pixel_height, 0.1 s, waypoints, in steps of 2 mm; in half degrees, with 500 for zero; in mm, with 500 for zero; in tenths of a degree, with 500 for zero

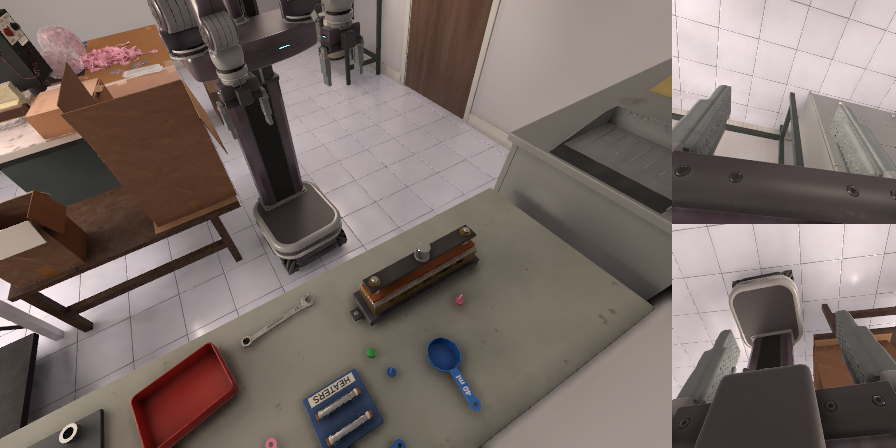R -267 424 726, 0 100 0, -84 0 -54, 94. L -13 375 873, 0 100 0, 84 0 54, 94. Base. Camera 1436, -7 76 65, 100 9 0

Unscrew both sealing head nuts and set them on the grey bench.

R250125506500500500500 L342074531500500500500 B560497495
